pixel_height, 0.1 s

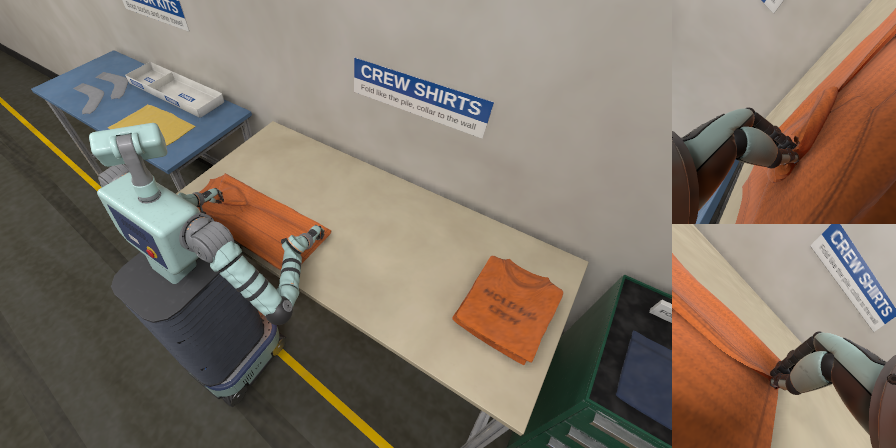R -112 1292 999, 24 91 34, 54 -42 73, 0, tips 12 32 105, 18 40 105, 4 40 105. L -572 1287 1218, 25 91 34, -53 42 -74, 0, tips 13 -32 106, 19 -43 106, 5 -42 105. Base. Camera 1317, -2 77 64, 100 3 0

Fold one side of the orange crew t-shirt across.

R318236024496500503500t505531482i497481489m501489493 L220200030496500503500t504466482i496524488m500511494 B500500500
